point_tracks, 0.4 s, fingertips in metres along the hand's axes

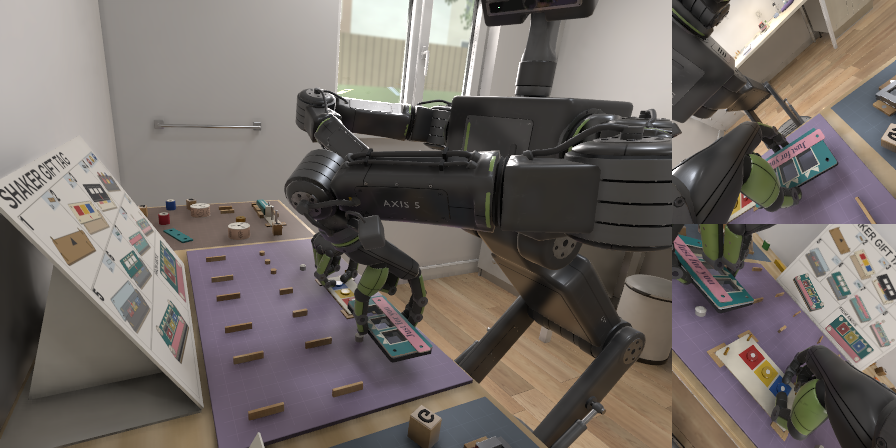R 1 117 737, -6 95 31, -78 15 -61, 5, tips 18 32 107, 19 60 108, 7 44 66, -10 41 59, -21 41 53. L 71 136 544, -6 95 31, -92 7 -39, 55, tips 14 -11 124, 25 -80 125, 6 -81 125, -10 -43 56, -22 -42 51. Base. Camera 345, 5 -95 -31
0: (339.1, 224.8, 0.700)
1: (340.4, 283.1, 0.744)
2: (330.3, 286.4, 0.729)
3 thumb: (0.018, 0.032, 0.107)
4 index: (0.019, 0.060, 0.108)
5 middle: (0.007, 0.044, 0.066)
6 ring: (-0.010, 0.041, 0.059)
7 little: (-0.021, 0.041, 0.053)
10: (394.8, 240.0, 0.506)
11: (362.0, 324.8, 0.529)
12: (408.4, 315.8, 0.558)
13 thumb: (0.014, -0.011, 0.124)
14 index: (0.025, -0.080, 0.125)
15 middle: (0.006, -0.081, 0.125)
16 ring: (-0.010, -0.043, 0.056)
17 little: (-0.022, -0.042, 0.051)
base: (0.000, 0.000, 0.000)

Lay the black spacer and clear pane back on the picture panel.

0: (339.2, 224.9, 0.700)
1: (340.0, 283.4, 0.744)
2: (330.8, 286.3, 0.730)
3 thumb: (0.018, 0.032, 0.106)
4 index: (0.019, 0.058, 0.108)
5 middle: (0.007, 0.044, 0.065)
6 ring: (-0.010, 0.042, 0.058)
7 little: (-0.021, 0.042, 0.052)
10: (394.7, 239.8, 0.507)
11: (366.9, 323.8, 0.532)
12: (404.0, 316.5, 0.555)
13 thumb: (0.016, -0.030, 0.123)
14 index: (0.024, -0.071, 0.124)
15 middle: (0.006, -0.073, 0.124)
16 ring: (-0.011, -0.042, 0.056)
17 little: (-0.021, -0.041, 0.052)
